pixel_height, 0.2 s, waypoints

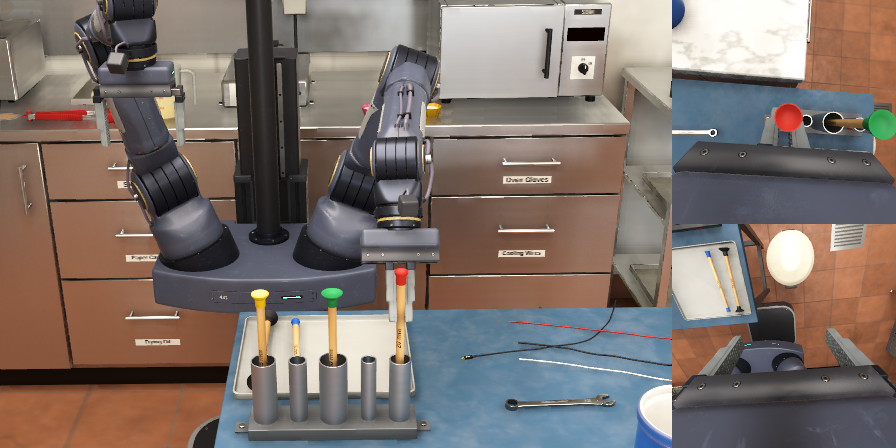R -316 471 1428, 0 100 0, -100 0 1, 110. L 84 653 1167, 0 86 -52, -100 0 0, 11. Base. Camera 847, 0 40 92, 100 1 0

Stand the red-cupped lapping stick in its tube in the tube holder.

R142137376500500500500 L401279248500500500489 B500500500
